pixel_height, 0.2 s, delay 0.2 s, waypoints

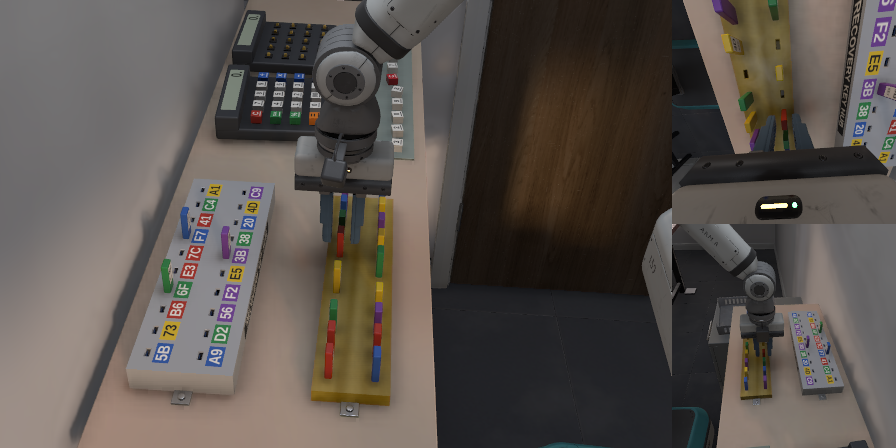R 23 613 773, 0 100 0, -100 0 6, 23. Camera 636, 2 62 79, 100 -3 0

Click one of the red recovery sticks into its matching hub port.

R341236013500500499500
